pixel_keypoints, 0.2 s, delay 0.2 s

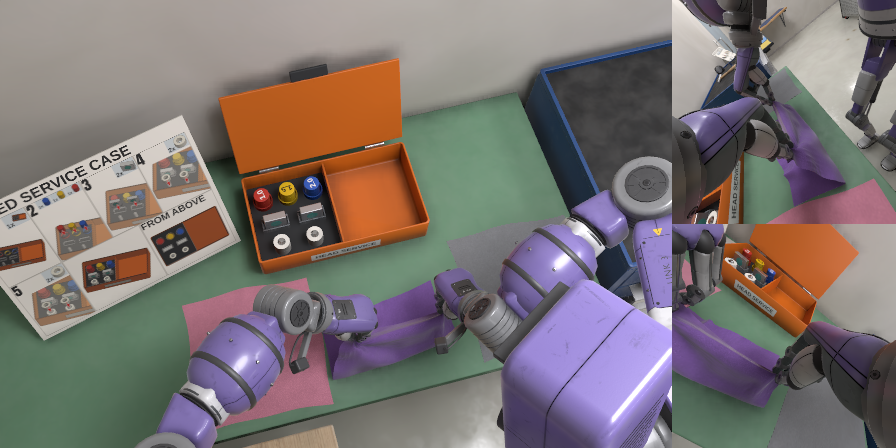R 198 151 1257, 3 45 89, -30 -85 44, 0, tips 14 39 125, 24 48 125, 6 49 126, -10 43 56. L 34 194 1223, 5 41 91, -97 25 -6, 0, tips 15 -40 126, 21 -52 126, 3 -49 127, -13 -47 122. Base. Camera 1300, -3 -41 -91

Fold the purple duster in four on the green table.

R614594504604622511601607508t502516494i497493497m499492496r500499501 L512630518508661517519657517t502479493i498513496m501507497r500500500 B500500500
